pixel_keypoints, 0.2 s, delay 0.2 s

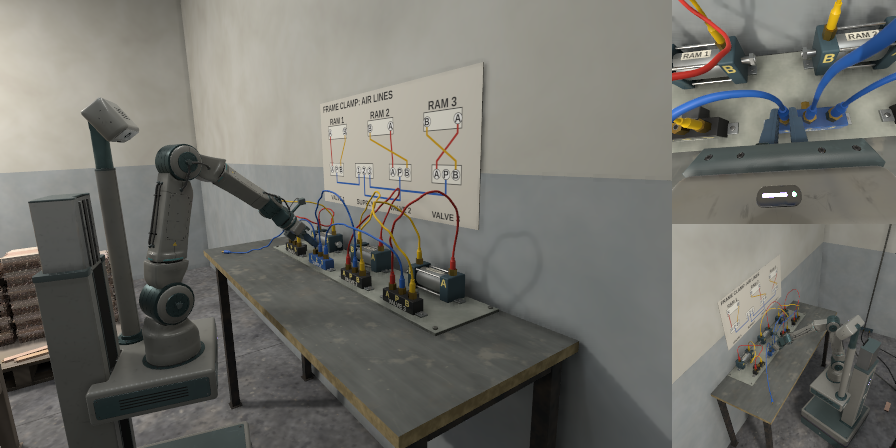R -84 71 1417, 64 59 49, 50 16 -85, 14. Base. Camera 429, -4 -98 -20

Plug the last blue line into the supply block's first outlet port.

R454505502476532498478534506 B500500500
